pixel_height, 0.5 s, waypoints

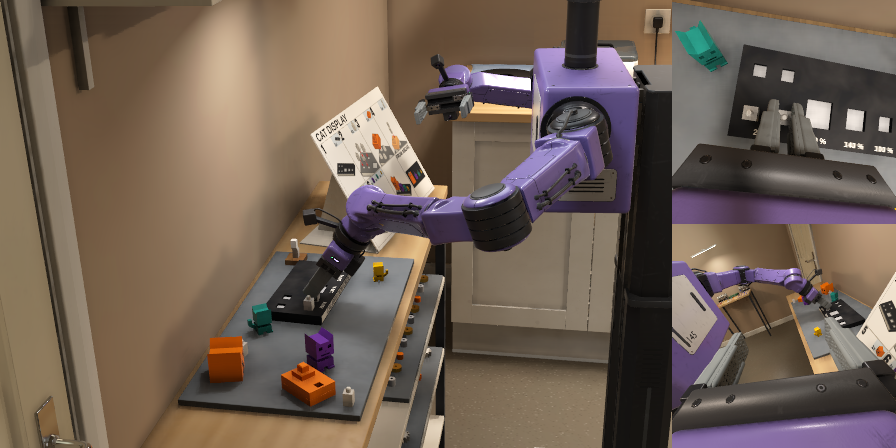R 211 619 2127, -28 7 -96, -94 19 29, 94. L -76 836 1704, -55 82 17, 28 0 96, 15. Base. Camera 893, -2 38 92, 100 4 0

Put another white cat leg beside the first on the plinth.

R440113273 L313290051500500500492 B500500500
